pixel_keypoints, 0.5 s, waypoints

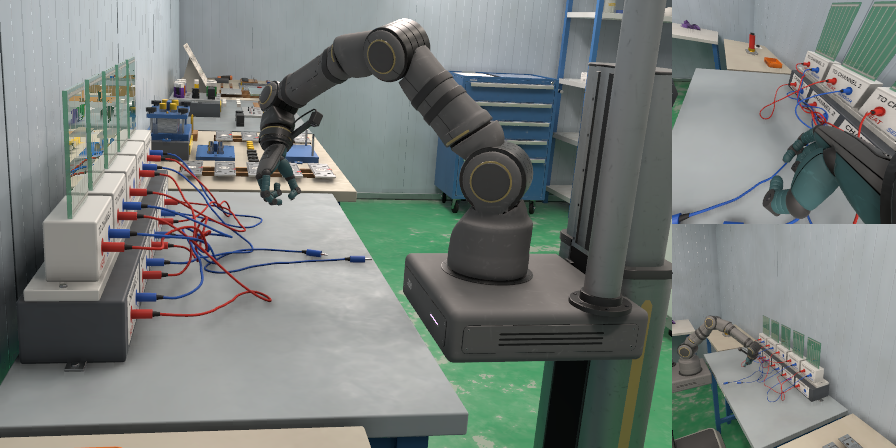R -91 -37 1395, 39 92 5, -61 31 -73, 12, tips 14 22 91, 14 57 92, 5 37 62. Base. Camera 439, 5 -96 -26

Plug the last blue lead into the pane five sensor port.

R435437534468516539462522532t500500500i500500500m500500499 B500500500
